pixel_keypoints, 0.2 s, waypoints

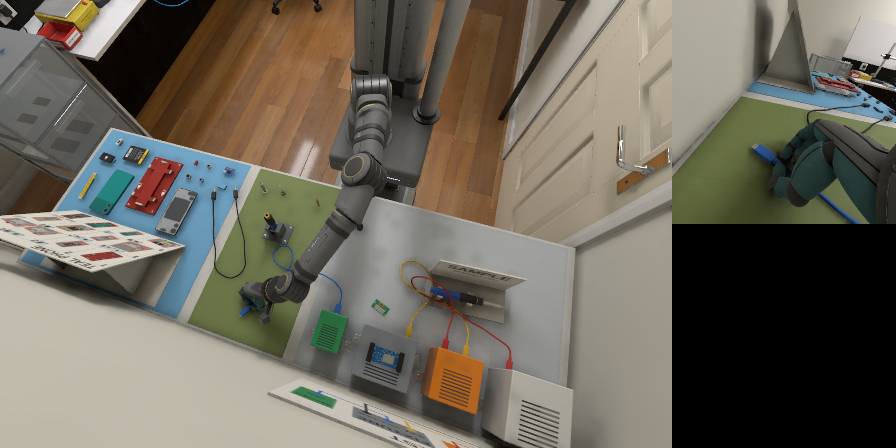R -241 230 899, -26 71 66, -79 -55 28, 2, tips 15 28 90, 15 50 92, 5 36 62. Base. Camera 900, -7 -38 -92

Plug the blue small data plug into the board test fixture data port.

R418583499418626498411615501t499499501i499502501m500500500 B500500500
